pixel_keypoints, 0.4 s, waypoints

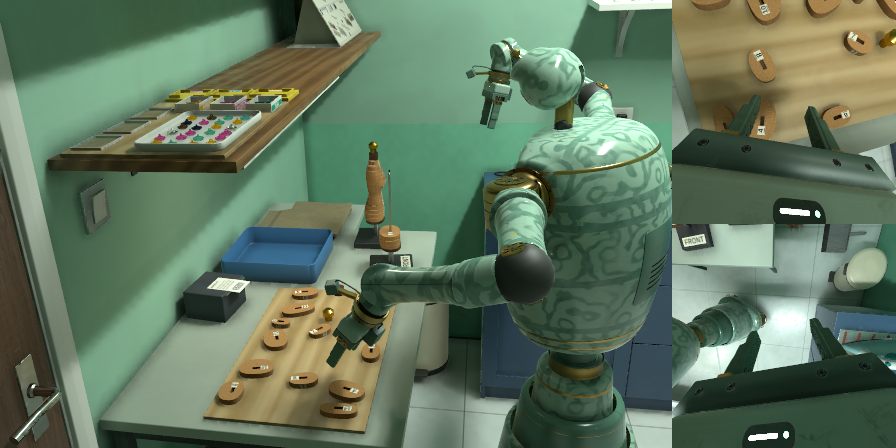R 461 -307 2058, -19 94 28, -8 -29 95, 70. L 15 259 1373, -36 71 61, 59 -34 74, 62. Base. Camera 843, -5 -92 -38

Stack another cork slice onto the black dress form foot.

R659289500 L532667487518708486497740482 B500500500
